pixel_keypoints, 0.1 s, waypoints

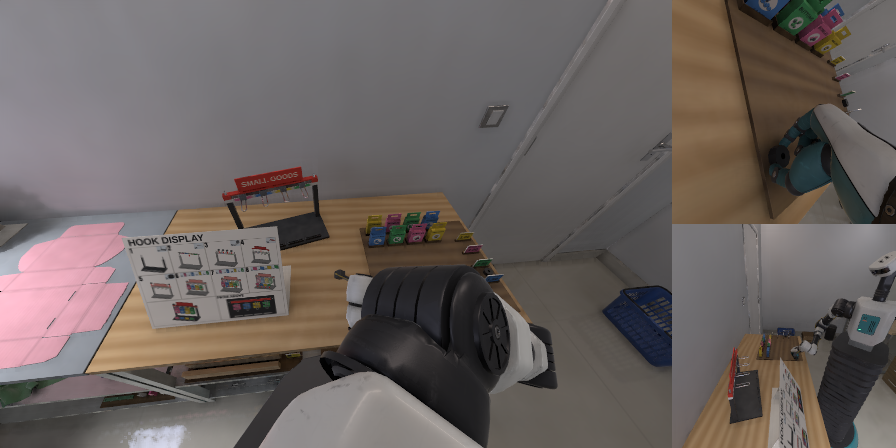R 162 256 738, 20 79 58, 65 -55 52, 12, tips 15 28 124, 15 67 125, 6 43 72, -10 40 63, -21 39 57. Base. Head -56 46. Camera 733, 0 -69 -72

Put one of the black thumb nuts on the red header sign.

R545577488546616494549609486t501510498i501490498m500500498r500500497l501501497 B500500500 E500500
